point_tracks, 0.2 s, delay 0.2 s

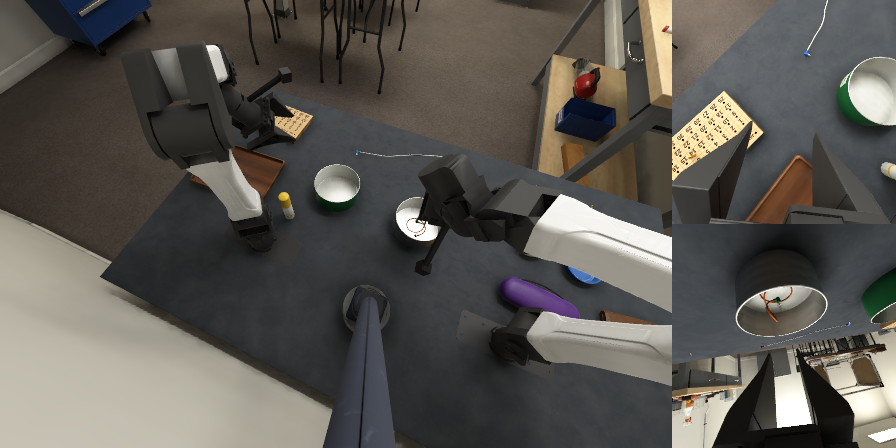R 211 -27 587, 11 -32 94, -98 -19 5, 30. L -119 -257 696, 53 20 83, 13 94 -31, 75. Camera 624, 0 -44 -90
0: (445.8, 229.0, 0.474)
1: (441.5, 212.8, 0.586)
2: (419.0, 208.5, 0.588)
10: (254.5, 98.6, 0.597)
11: (291.4, 140.6, 0.681)
12: (288.5, 110.7, 0.711)

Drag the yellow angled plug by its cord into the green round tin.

0: (440.1, 230.0, 0.477)
1: (437.0, 213.1, 0.589)
2: (414.6, 209.1, 0.591)
10: (254.5, 98.6, 0.597)
11: (291.4, 140.6, 0.682)
12: (288.5, 110.7, 0.711)
